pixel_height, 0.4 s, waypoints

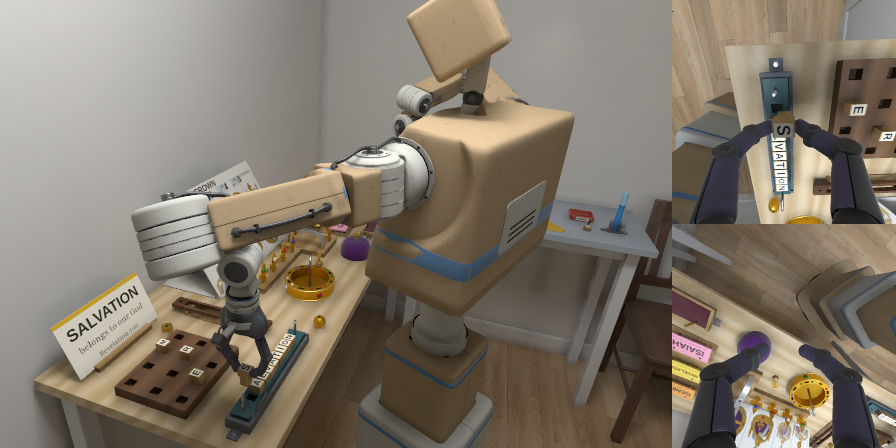R 214 505 1264, 0 100 0, 16 0 -99, 34, tips 0 -26 146, 0 25 147. L -148 623 670, -1 100 0, -94 -1 33, 19, tips 0 18 145, 0 -18 146. Base. Camera 725, 2 42 91, 100 -4 0

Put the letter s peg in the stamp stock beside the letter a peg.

R398202219500500500499t500500500i500500500 L250373092500501499486t500474486i500538478 B500500500
